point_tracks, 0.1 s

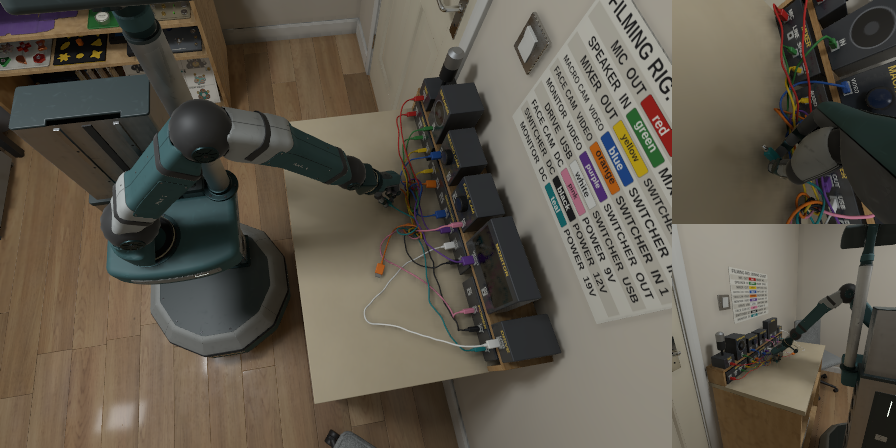R 146 -63 1080, 18 61 77, 78 -57 27, 0, tips 15 37 124, 16 58 125, 7 45 63. Base. Camera 996, 4 -38 -92
0: (384.0, 169.5, 0.987)
1: (384.7, 202.2, 1.077)
2: (390.0, 198.3, 1.082)
3: (0.015, 0.037, 0.124)
4: (0.016, 0.058, 0.125)
5: (0.007, 0.045, 0.063)
base: (0.000, 0.000, 0.000)

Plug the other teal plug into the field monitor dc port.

0: (385.7, 171.9, 0.982)
1: (383.4, 202.6, 1.078)
2: (389.2, 199.1, 1.082)
3: (0.016, 0.047, 0.121)
4: (0.017, 0.048, 0.122)
5: (0.007, 0.045, 0.062)
